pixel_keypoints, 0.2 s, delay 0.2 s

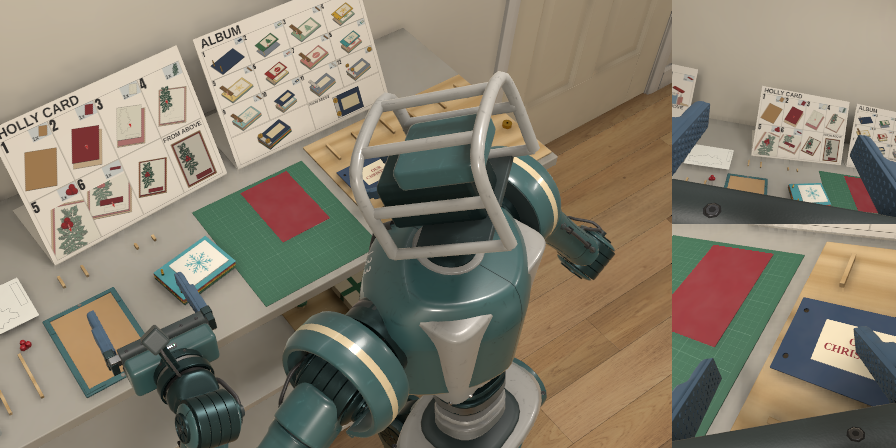R 87 -101 1941, -75 14 64, 39 -69 61, 104. L -253 101 1186, -52 -60 61, 86 -39 34, 110. Base. Camera 2287, 1 -66 -75

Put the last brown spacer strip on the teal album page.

R628409506569443513598390509 L342712500 B500500500
